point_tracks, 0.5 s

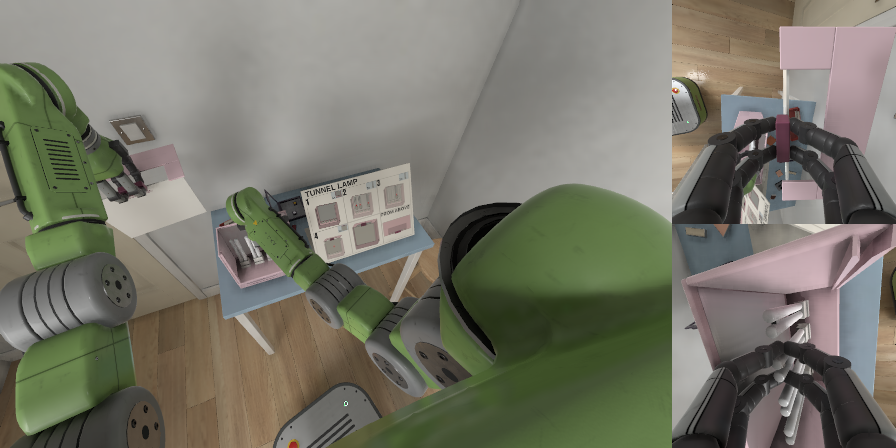R -239 37 874, -9 32 94, 21 93 -29, 0, tips 19 -6 145, 18 6 145, -18 5 144, -18 -6 145. L -471 -84 606, -13 40 91, -43 -85 31, 8, tips 18 10 146, 18 -14 146, -18 -13 146, -18 12 146. Base. Head -34 52. Camera 896, 0 -61 -79
0: (256.2, 222.7, 0.761)
1: (262.6, 231.4, 0.877)
2: (263.4, 237.1, 0.871)
3: (0.019, -0.006, 0.145)
4: (0.018, 0.006, 0.145)
5: (-0.018, 0.005, 0.144)
6: (-0.018, -0.006, 0.145)
10: (93.5, 153.0, 0.497)
11: (129.0, 181.5, 0.611)
12: (131.3, 191.3, 0.602)
13: (0.018, 0.010, 0.146)
14: (0.018, -0.014, 0.146)
15: (-0.018, -0.013, 0.146)
16: (-0.018, 0.012, 0.146)
base: (0.000, 0.000, 0.000)
head: (-0.592, 0.907)

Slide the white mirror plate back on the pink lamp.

0: (256.8, 222.3, 0.748)
1: (260.3, 226.1, 0.867)
2: (263.5, 237.8, 0.858)
3: (0.019, -0.019, 0.147)
4: (0.018, 0.018, 0.146)
5: (-0.018, 0.017, 0.146)
6: (-0.018, -0.018, 0.146)
10: (93.4, 152.9, 0.497)
11: (129.3, 182.8, 0.609)
12: (131.0, 189.8, 0.602)
13: (0.018, -0.017, 0.130)
14: (0.019, 0.022, 0.124)
15: (-0.017, 0.020, 0.127)
16: (-0.017, -0.018, 0.130)
head: (-0.590, 0.907)
